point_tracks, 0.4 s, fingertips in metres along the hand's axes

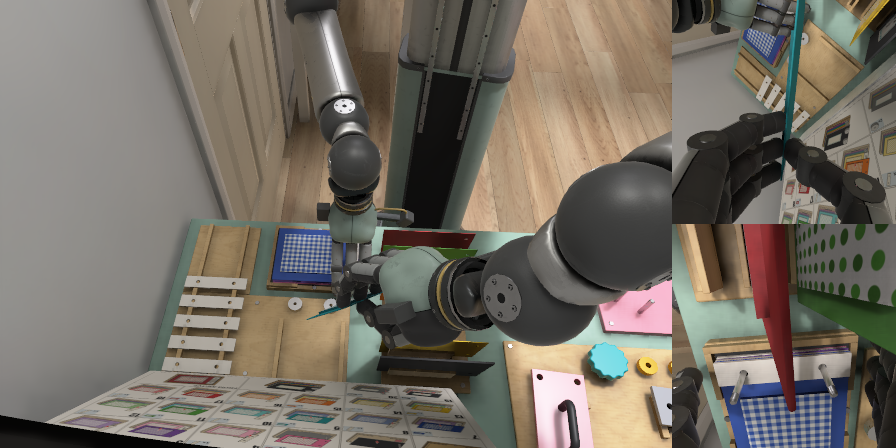R 29 51 882, 1 59 81, -7 81 -59, 126, tips 0 -76 145, 23 74 146, 0 74 147, -23 75 146. L 33 85 549, -47 16 87, 31 95 -2, 0, tips 0 8 144, 23 -6 146, 0 -6 146, -23 -6 146. Base. Camera 783, -2 -58 -82
0: (352.1, 210.7, 0.785)
1: (352.9, 218.8, 0.925)
2: (349.1, 287.6, 0.839)
3 thumb: (0.000, -0.076, 0.145)
4 index: (0.023, 0.074, 0.146)
5 middle: (0.000, 0.074, 0.147)
6 ring: (-0.023, 0.075, 0.146)
10: (433.3, 294.9, 0.445)
11: (367.1, 307.5, 0.549)
12: (361.5, 290.4, 0.549)
13 thumb: (0.000, 0.008, 0.144)
14 index: (0.023, -0.006, 0.146)
15 middle: (0.000, -0.006, 0.146)
16 ring: (-0.023, -0.006, 0.146)
base: (0.000, 0.000, 0.000)

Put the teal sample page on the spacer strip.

0: (350.4, 189.8, 0.747)
1: (349.1, 208.8, 0.885)
2: (350.8, 275.5, 0.788)
4 index: (0.023, 0.074, 0.147)
10: (433.4, 295.0, 0.445)
11: (367.1, 307.5, 0.549)
12: (361.6, 290.4, 0.549)
13 thumb: (0.000, -0.005, 0.137)
14 index: (0.023, 0.001, 0.143)
15 middle: (0.000, 0.003, 0.142)
16 ring: (-0.023, 0.001, 0.143)
